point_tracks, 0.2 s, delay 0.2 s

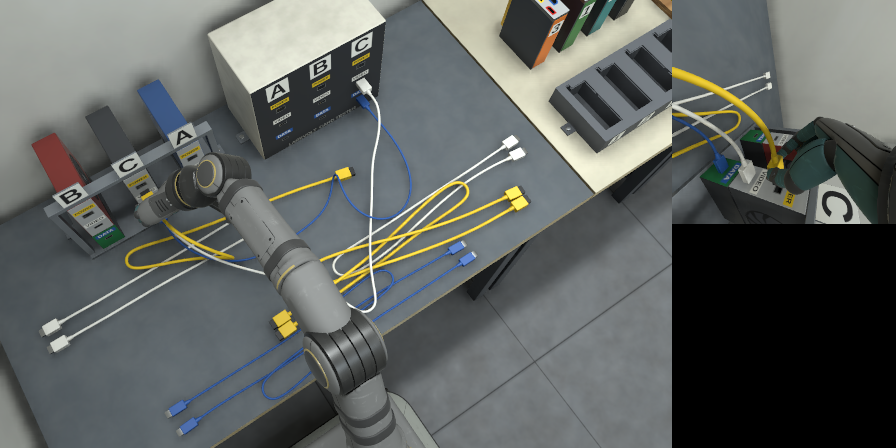R -310 -33 1070, -35 -16 92, -82 53 -22, 7, tips 13 26 104, 14 53 105, 6 38 53. Base. Camera 1127, 0 -38 -92
0: (158.9, 214.2, 0.960)
1: (159.0, 199.6, 1.073)
2: (145.0, 208.0, 1.067)
3: (0.013, 0.026, 0.104)
4: (0.014, 0.053, 0.105)
5: (0.006, 0.038, 0.053)
base: (0.000, 0.000, 0.000)

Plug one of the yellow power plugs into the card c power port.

0: (156.7, 211.4, 0.962)
1: (155.1, 197.4, 1.075)
2: (144.6, 203.5, 1.070)
3: (0.016, 0.052, 0.092)
4: (0.018, 0.027, 0.092)
5: (0.006, 0.037, 0.053)
